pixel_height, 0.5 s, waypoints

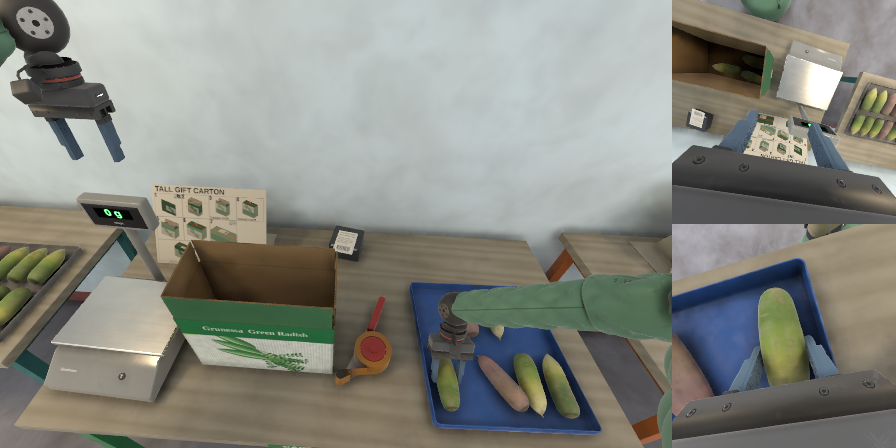R 330 886 336, -3 85 -53, -100 0 7, 55. L -444 297 510, -1 100 -7, -100 0 5, 70. Base. Camera 915, 2 68 74, 100 -2 0

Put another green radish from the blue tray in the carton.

R448359133500489500498 L095152618 B500500500
